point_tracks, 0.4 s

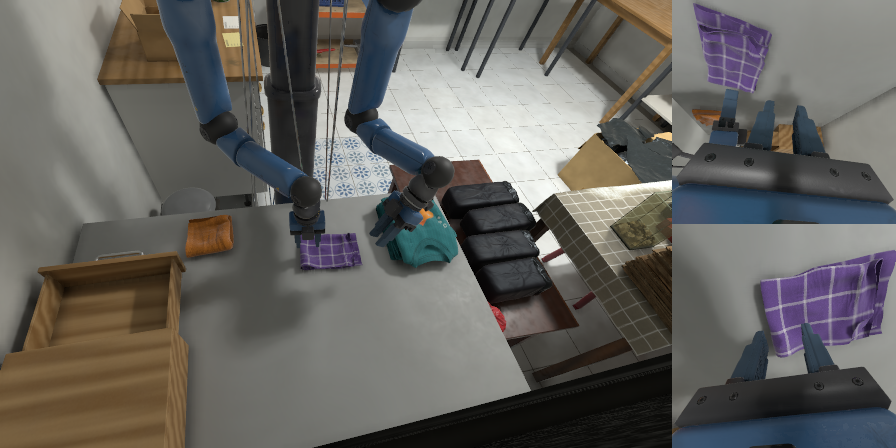R -83 52 985, -5 58 81, 99 -5 10, 45. L 113 35 882, -56 70 44, 36 68 -63, 27. Base. Camera 900, 10 -58 -81
0: (306.1, 216.5, 0.888)
1: (295.8, 241.3, 0.982)
2: (317.8, 240.1, 0.988)
10: (407.7, 203.3, 0.829)
11: (381.8, 242.7, 0.867)
12: (374.0, 230.2, 0.897)
base: (0.000, 0.000, 0.000)

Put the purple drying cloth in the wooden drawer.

0: (305.2, 219.2, 0.893)
1: (295.3, 243.5, 0.988)
2: (317.1, 242.2, 0.994)
10: (407.5, 203.3, 0.829)
11: (381.7, 242.7, 0.867)
12: (373.8, 230.2, 0.896)
